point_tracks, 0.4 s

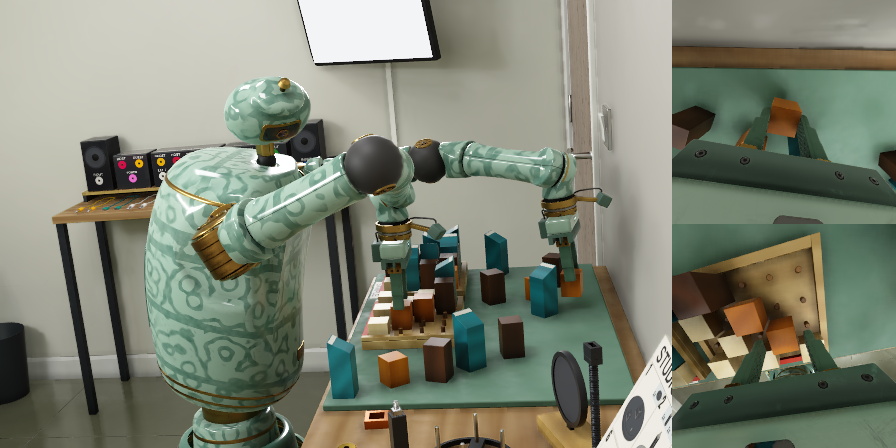R 123 142 1767, 10 97 22, -17 24 -96, 54. L 468 95 1829, 22 96 18, -37 25 -89, 37. Base. Camera 638, -10 -97 -23
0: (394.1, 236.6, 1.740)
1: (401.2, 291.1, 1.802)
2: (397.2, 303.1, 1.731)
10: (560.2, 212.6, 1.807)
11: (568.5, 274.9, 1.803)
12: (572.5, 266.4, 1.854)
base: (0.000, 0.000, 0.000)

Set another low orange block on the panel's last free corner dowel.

0: (391.8, 228.2, 1.688)
1: (401.2, 284.3, 1.749)
2: (389.5, 296.7, 1.683)
10: (549.7, 166.7, 1.779)
11: (559.9, 227.5, 1.792)
12: (561.1, 224.8, 1.810)
